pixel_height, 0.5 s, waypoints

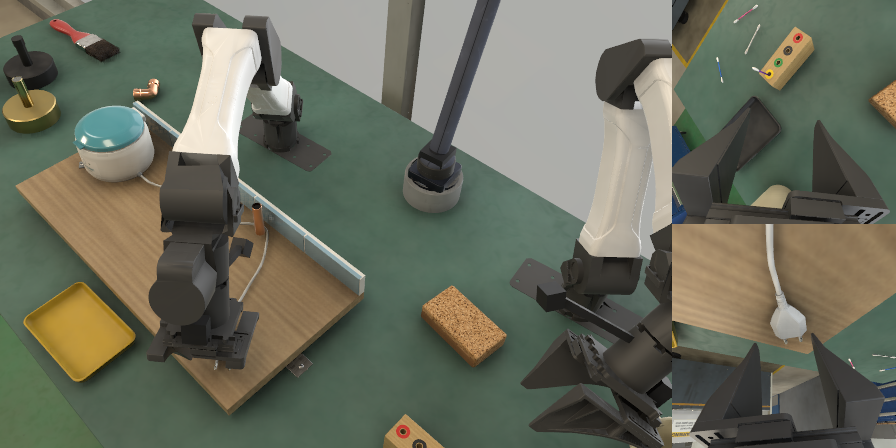R -157 711 400, -7 92 -38, 100 4 -8, 61. L 229 659 310, -58 76 -30, 16 46 87, 75. Camera 734, 0 75 66, 100 0 0

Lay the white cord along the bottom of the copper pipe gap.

R209332073498500500504 L534399075
